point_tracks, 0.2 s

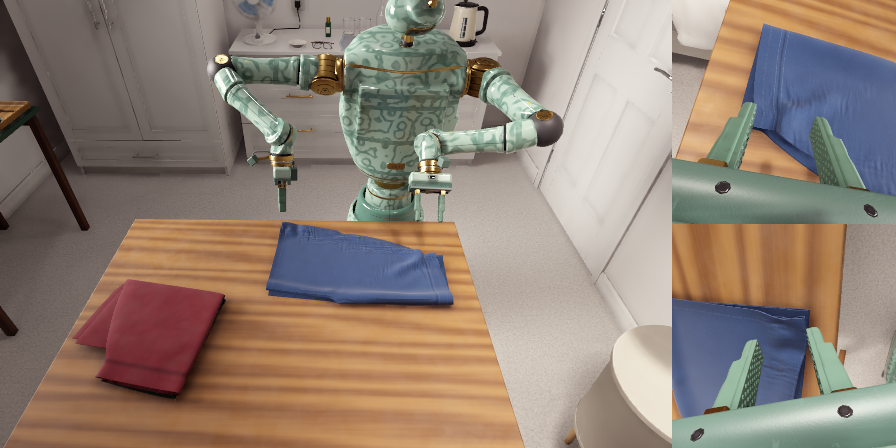R -161 -55 1287, -2 95 30, -16 -30 94, 41. L 255 -18 1180, -6 99 -16, -100 -5 2, 50. Base. Camera 866, 0 -77 -64
0: (280.6, 164.4, 1.251)
1: (281.6, 207.1, 1.258)
2: (280.8, 201.9, 1.315)
10: (429.1, 173.9, 1.199)
11: (415.4, 215.6, 1.181)
12: (441.0, 217.0, 1.179)
base: (0.000, 0.000, 0.000)

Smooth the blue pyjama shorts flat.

0: (279.9, 158.5, 1.229)
1: (281.4, 202.0, 1.244)
2: (280.5, 195.0, 1.303)
10: (429.1, 173.9, 1.199)
11: (415.4, 215.7, 1.181)
12: (441.0, 217.0, 1.179)
